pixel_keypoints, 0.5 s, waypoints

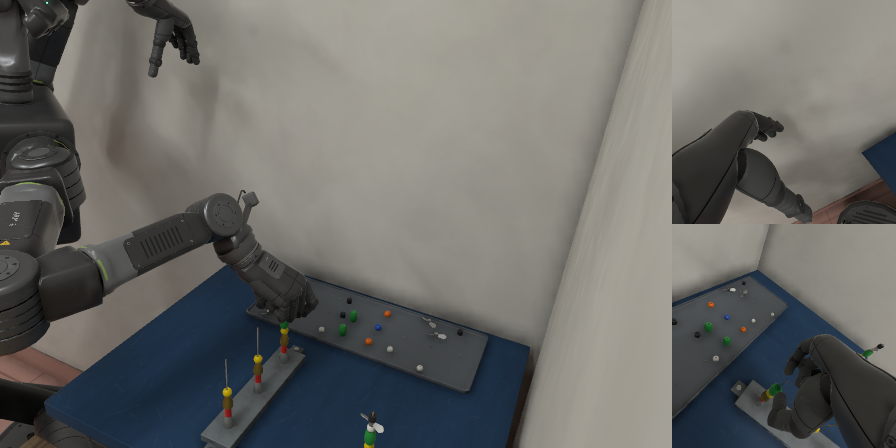R -87 157 941, -2 80 60, 96 17 -20, 14, tips 18 26 107, 18 66 108, 7 44 69, -10 42 61, -21 40 55. L -315 -311 1059, -11 84 53, -44 44 -78, 96, tips 15 12 123, 21 -106 124, 4 -106 125, -13 -107 122, -28 -104 102. Base. Camera 693, 6 -89 -45

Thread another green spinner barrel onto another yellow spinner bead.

R464519512457594513477602508t499498499i499503500m500500505r499500503l500499504 L335164500318271500358252500 B500500500
